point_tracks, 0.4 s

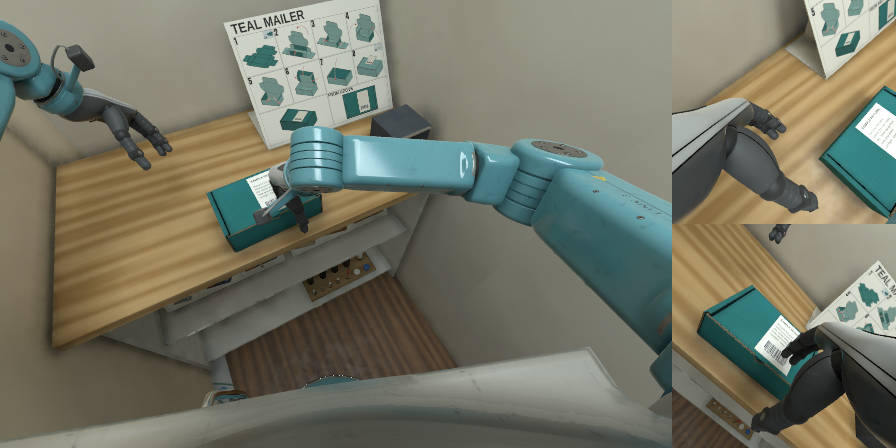R -85 -29 551, 2 58 82, -51 -70 50, 81, tips 15 -1 124, 21 95 125, 4 95 125. L -348 -133 544, 46 72 51, 17 49 -85, 87, tips 15 4 124, 21 -98 126, 5 -98 125. Base. Head -8 57. Camera 1396, 0 -55 -83
0: (280.2, 161.6, 0.452)
1: (302.9, 226.4, 0.525)
2: (280.4, 191.4, 0.576)
3: (0.015, -0.001, 0.124)
4: (0.021, 0.095, 0.125)
5: (0.004, 0.095, 0.125)
10: (98.1, 93.7, 0.483)
11: (142.3, 162.2, 0.498)
12: (163.3, 146.2, 0.590)
13: (0.015, 0.004, 0.124)
14: (0.021, -0.098, 0.126)
15: (0.005, -0.098, 0.125)
base: (0.000, 0.000, 0.000)
head: (-0.137, 0.987)

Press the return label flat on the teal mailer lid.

0: (337.3, 138.1, 0.424)
1: (347.5, 205.6, 0.510)
2: (320.7, 166.4, 0.549)
3: (0.015, -0.001, 0.125)
4: (0.022, 0.095, 0.125)
10: (98.4, 93.5, 0.482)
11: (142.6, 162.1, 0.498)
12: (163.6, 146.2, 0.590)
15: (0.005, -0.098, 0.126)
head: (-0.134, 0.987)
